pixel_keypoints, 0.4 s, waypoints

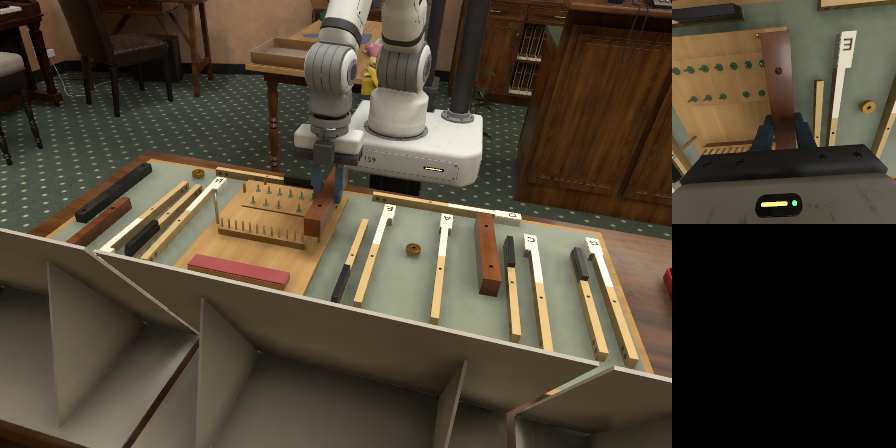R -15 -54 868, -3 84 54, 97 15 -19, 28. Base. Camera 529, 4 -83 -55

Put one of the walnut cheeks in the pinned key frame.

R494370502486459501497462508 B501500500
